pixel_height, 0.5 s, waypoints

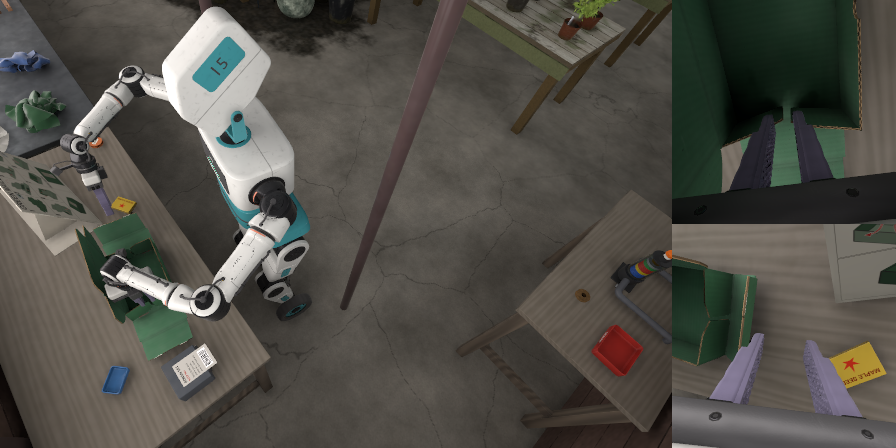R -728 1205 743, 11 94 -33, -52 34 78, 47. L -523 1252 416, -2 100 0, 85 1 53, 22. Base. Camera 1329, 8 85 51, 100 -10 0

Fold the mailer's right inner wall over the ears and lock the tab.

R113216087492500494500 L148301060500499498503 B500500500
